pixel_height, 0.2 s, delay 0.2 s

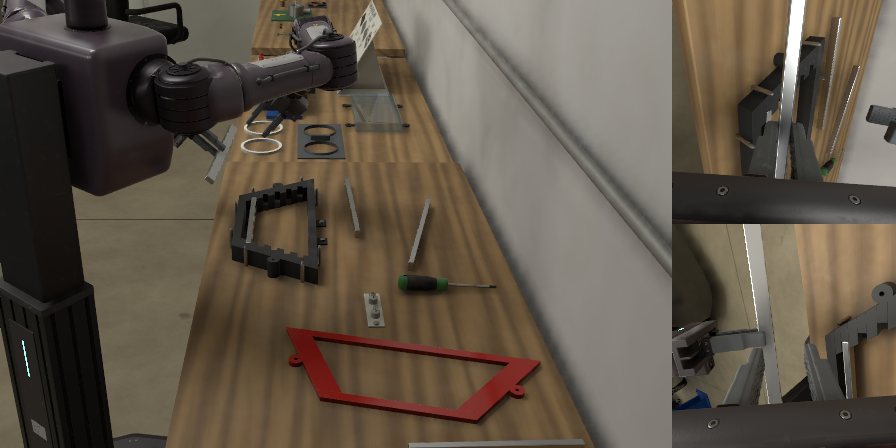R -169 640 1784, -62 78 9, 78 63 -5, 36. L -269 699 1778, 74 67 -3, 67 -74 0, 11. Base. Camera 845, 1 45 89, 100 -2 0

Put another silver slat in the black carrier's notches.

R289128222508509497500 L204148145487486522489 B500500500
